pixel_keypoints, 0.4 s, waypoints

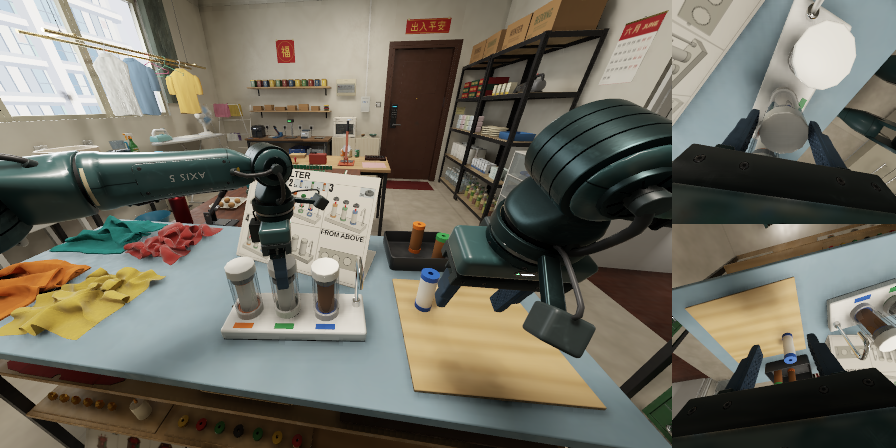R 180 100 300, 4 68 74, -99 -5 10, 63. L -106 92 448, 0 89 46, 19 45 -87, 67. Base. Head -5 28. Camera 432, 0 -89 -46

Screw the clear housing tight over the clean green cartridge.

R682530498664614501600606500 L439486498463578541431556462 B501500500
